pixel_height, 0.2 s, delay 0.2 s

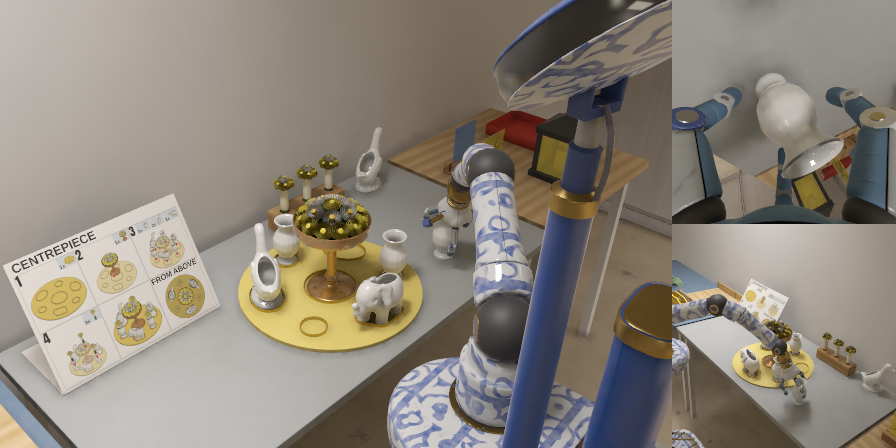R 316 1050 1630, -3 91 42, -3 -42 91, 104, tips 0 -60 147, 52 30 147, -51 30 147. Base. Camera 1130, 1 53 85, 100 -1 0

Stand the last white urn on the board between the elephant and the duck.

R446235064501500500501t500500500i500500500m500500500 B500500500
